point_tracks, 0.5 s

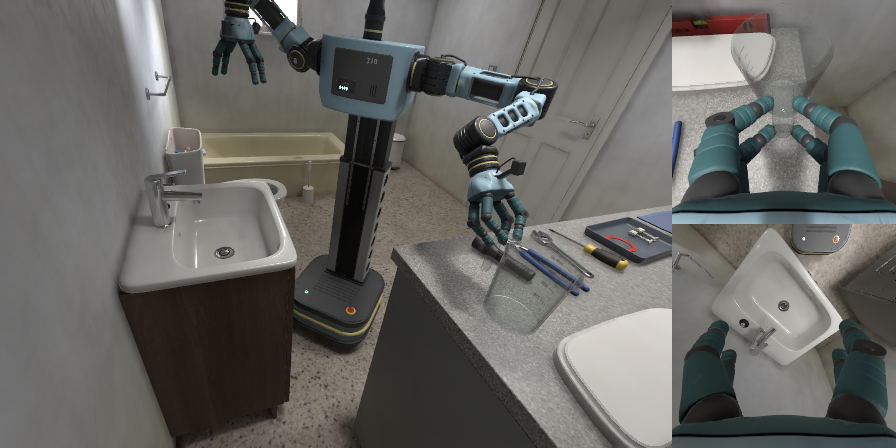R -267 -413 866, -13 84 53, 91 31 -26, 112, tips 19 -66 131, 19 66 131, -19 66 131, -19 -66 131. L 328 25 621, 13 96 -24, -96 6 -28, 16, tips 19 15 131, 19 -17 131, -19 -17 131, -19 16 131. Camera 695, 11 -84 -54
0: (236.4, 22.1, 0.802)
1: (218.5, 69.0, 0.883)
2: (258.3, 77.8, 0.849)
3: (0.019, -0.066, 0.131)
4: (0.019, 0.066, 0.131)
5: (-0.019, 0.066, 0.131)
6: (-0.019, -0.066, 0.131)
10: (485.8, 179.5, 0.650)
11: (493.5, 236.5, 0.616)
12: (508.3, 235.2, 0.626)
13: (0.019, 0.015, 0.131)
14: (0.019, -0.017, 0.131)
15: (-0.019, -0.017, 0.131)
16: (-0.019, 0.016, 0.131)

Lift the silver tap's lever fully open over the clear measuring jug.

0: (232.9, 32.7, 0.797)
1: (202.5, 73.6, 0.849)
2: (249.0, 90.2, 0.853)
10: (443.3, 167.6, 0.681)
11: (440.2, 219.9, 0.647)
12: (450.0, 220.8, 0.648)
13: (0.019, -0.001, 0.124)
14: (0.019, 0.007, 0.119)
15: (-0.019, 0.007, 0.120)
16: (-0.019, -0.007, 0.120)
